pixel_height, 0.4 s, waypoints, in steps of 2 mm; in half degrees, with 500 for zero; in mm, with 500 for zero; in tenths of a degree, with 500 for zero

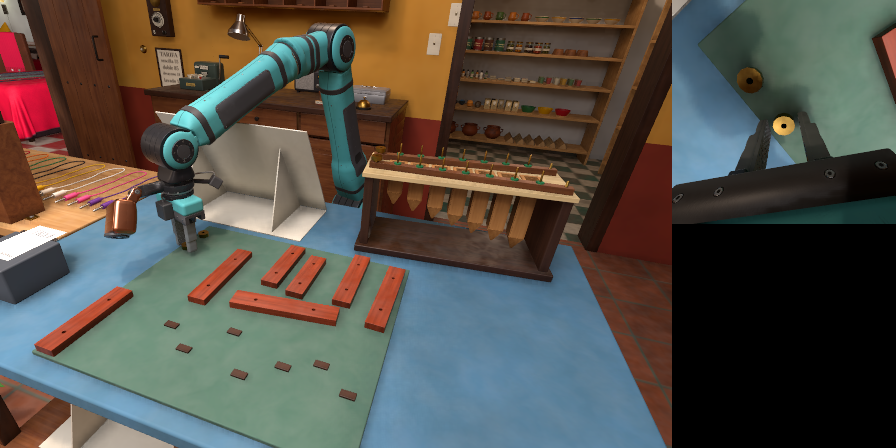R -322 443 719, 0 100 0, 78 0 -63, 34. Base. Camera 1248, 2 47 88, 100 -4 0

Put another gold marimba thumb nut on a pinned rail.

R186243401500500500500 B500500500
